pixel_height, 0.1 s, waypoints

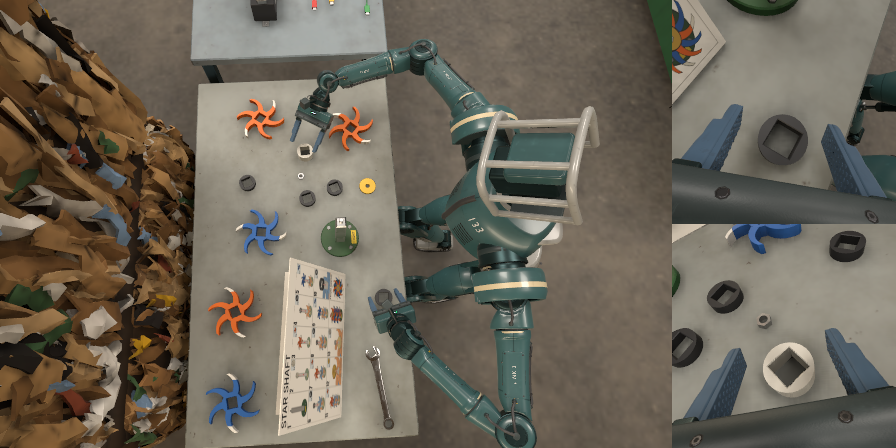R -93 1259 611, -37 59 -72, -89 0 46, 72. L 156 1271 112, -20 74 64, 95 -1 30, 72. Base. Camera 1332, 1 97 26, 100 -1 0

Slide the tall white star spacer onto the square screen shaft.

R303142072500500500500 L384297046500500500500 B501500500
